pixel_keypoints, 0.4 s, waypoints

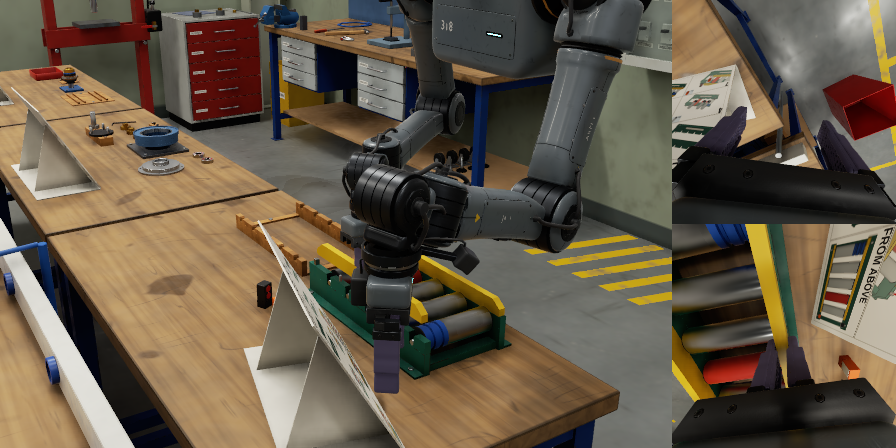R 62 98 1565, 1 93 36, -86 20 -48, 14. L 66 166 979, 1 93 37, -13 36 -92, 94. Base. Camera 789, -1 -93 -36

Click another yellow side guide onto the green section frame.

R533499501536581499528585503 L554567501
